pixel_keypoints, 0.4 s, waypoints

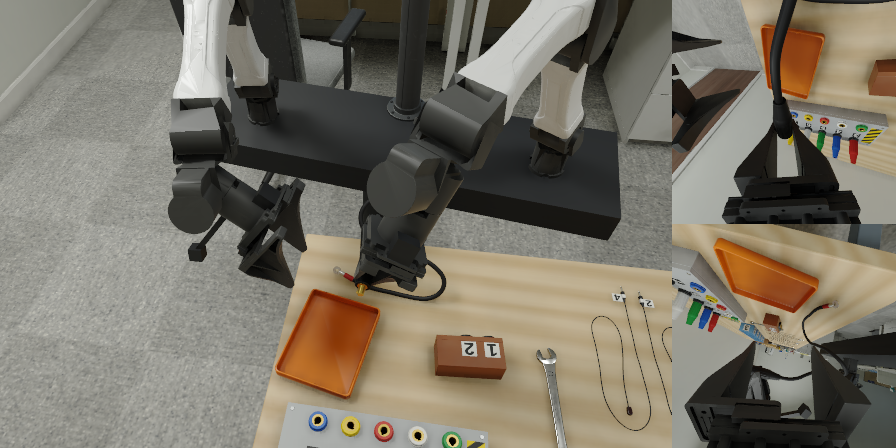R -65 61 767, 79 55 26, 19 -64 74, 75. L 41 69 686, -41 80 44, 91 40 14, 21. Camera 754, -4 -64 -77

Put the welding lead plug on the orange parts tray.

R343457521395556516419496513 L519520523506630524486619534
